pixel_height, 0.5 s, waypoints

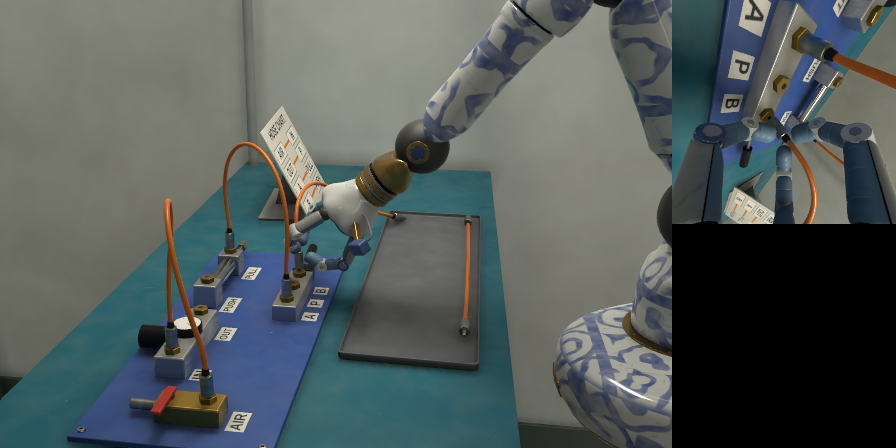R -56 427 1070, -69 69 20, -67 -72 19, 20, tips 0 -18 132, 15 9 132, -15 9 133. Base. Camera 497, 0 34 94, 100 0 0

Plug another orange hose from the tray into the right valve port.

R298250071500500500487t500507500i494497500m507496500 B500500500
